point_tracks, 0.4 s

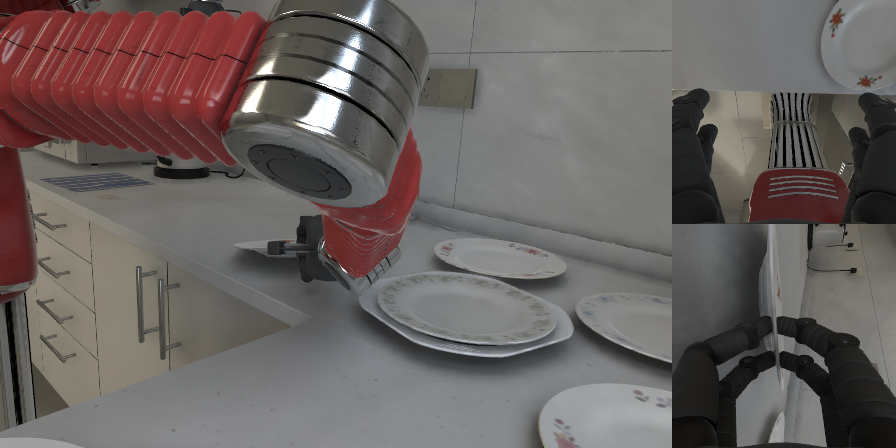R -37 29 838, -28 -3 96, 0 -100 -3, 0, tips 19 -15 144, 18 -2 142, -18 -1 142, -18 -14 143. L -239 -249 972, -5 97 24, 71 21 -67, 126, tips 18 74 147, 18 -74 147, -18 -74 147, -18 74 147. Camera 1120, 5 -97 -24
0: (331.9, 246.9, 0.723)
1: (311.5, 247.7, 0.839)
2: (311.4, 235.2, 0.838)
3: (0.019, -0.015, 0.144)
4: (0.018, -0.002, 0.142)
5: (-0.018, -0.001, 0.142)
6: (-0.018, -0.014, 0.143)
10: (205.3, 19.1, 0.943)
11: (228.4, 89.7, 0.923)
12: (185.0, 86.8, 1.021)
13: (0.018, 0.074, 0.147)
14: (0.018, -0.074, 0.147)
15: (-0.018, -0.074, 0.147)
16: (-0.018, 0.074, 0.147)

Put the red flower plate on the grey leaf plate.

0: (351.6, 229.5, 0.707)
1: (329.2, 221.3, 0.823)
2: (329.6, 208.7, 0.820)
3: (0.019, 0.010, 0.130)
4: (0.018, -0.035, 0.114)
5: (-0.018, -0.034, 0.114)
6: (-0.018, 0.022, 0.121)
10: (205.1, 19.0, 0.943)
11: (228.3, 89.7, 0.923)
12: (184.9, 86.8, 1.021)
